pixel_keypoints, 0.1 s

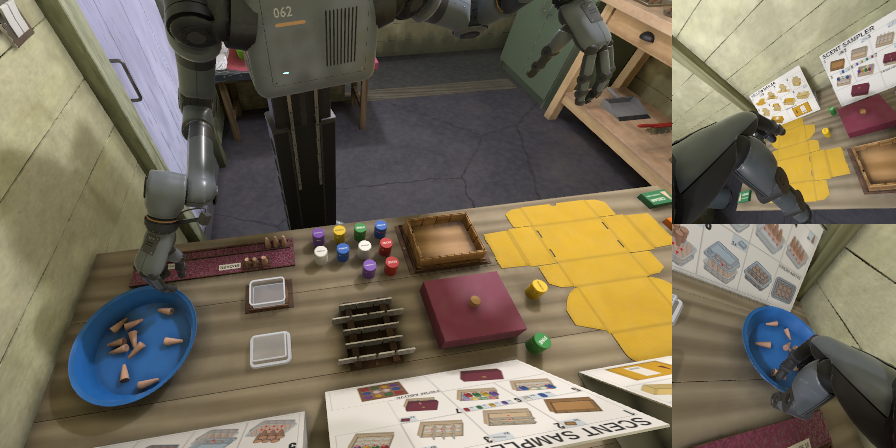R -371 128 733, 2 61 79, -45 71 -54, 9, tips 17 29 124, 25 64 125, 6 44 75, -13 41 66. L 443 -280 636, 1 63 78, -50 -67 55, 96, tips 17 13 122, 29 -106 123, 6 -107 125, -18 -107 121. Base. Camera 1551, -1 -62 -78

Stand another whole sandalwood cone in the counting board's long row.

R312542489341578488334590493t500501500i500500500m500500500r500500500 B500500500
